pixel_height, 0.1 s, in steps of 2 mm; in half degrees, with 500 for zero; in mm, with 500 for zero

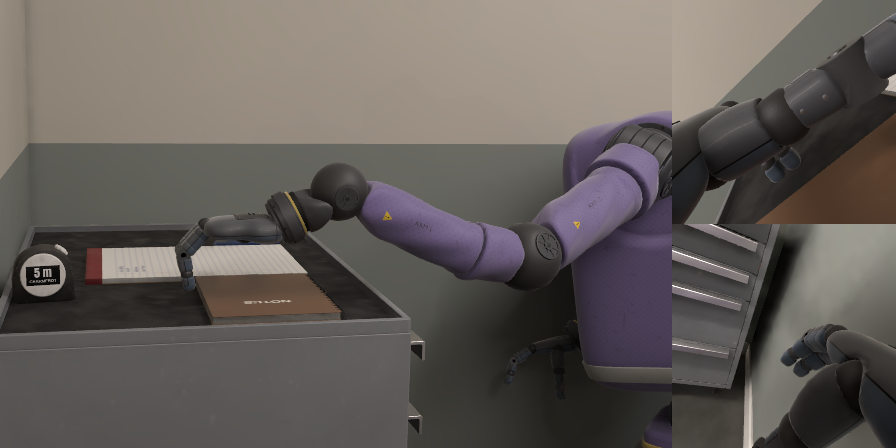R 401 616 1836, -28 91 -31, -95 -21 22, 83, tips 17 -11 104, 26 92 107, 7 92 107. L -159 272 1171, -44 89 -10, 87 45 20, 38, tips 107 0 26, 26 -54 106, 7 -54 106. Camera 1259, 0 16 99, 100 -2 0

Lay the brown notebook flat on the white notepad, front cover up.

R534384321 L200286490500500500501t500500500
